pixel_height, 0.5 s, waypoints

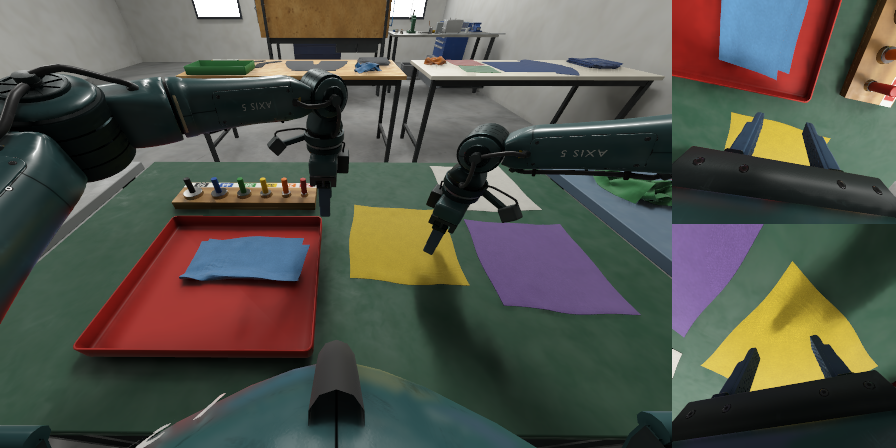R 219 371 357, -4 100 5, -59 2 -80, 71. L -21 311 405, 0 100 -1, 3 1 100, 55. Base. Head 0 43. Camera 430, 0 68 73, 100 0 0

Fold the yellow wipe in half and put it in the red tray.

R444227067497459496488 L352205100500496500500 B500500500 E498499
